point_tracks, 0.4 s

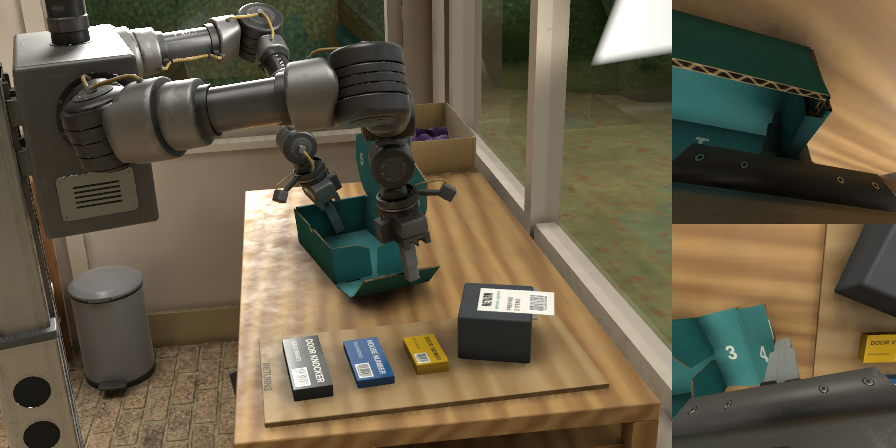R 130 84 1443, 19 89 41, 34 33 -88, 0. L 1 3 1794, 39 80 46, -34 -34 88, 9. Base. Camera 697, -6 -93 -37
0: (399.0, 209.2, 1.394)
1: (408.0, 269.6, 1.452)
2: (412.9, 274.1, 1.434)
10: (312.9, 178.1, 1.739)
11: (333.1, 221.9, 1.807)
12: (337.7, 226.6, 1.782)
base: (0.000, 0.000, 0.000)

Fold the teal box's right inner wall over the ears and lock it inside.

0: (383.0, 180.6, 1.406)
1: (393.8, 233.0, 1.486)
2: (403.3, 243.1, 1.453)
10: (312.5, 182.1, 1.742)
11: (333.7, 225.7, 1.809)
12: (337.9, 229.9, 1.785)
